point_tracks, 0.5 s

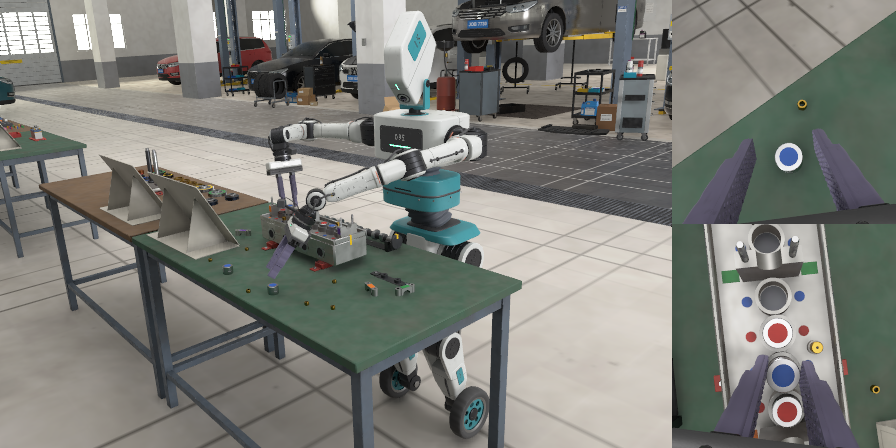R -174 -74 2244, 14 99 8, -91 17 -39, 34. L -197 141 1835, -53 83 16, -17 -29 94, 60. Base. Camera 763, -5 -95 -30
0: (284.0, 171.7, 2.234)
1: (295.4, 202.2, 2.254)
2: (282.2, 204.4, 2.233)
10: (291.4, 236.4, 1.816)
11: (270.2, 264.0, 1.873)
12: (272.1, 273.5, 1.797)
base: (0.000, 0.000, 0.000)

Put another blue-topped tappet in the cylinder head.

0: (283.7, 174.0, 2.237)
1: (291.3, 205.0, 2.251)
2: (286.3, 205.9, 2.243)
10: (291.4, 236.4, 1.816)
11: (270.2, 264.0, 1.873)
12: (272.1, 273.4, 1.797)
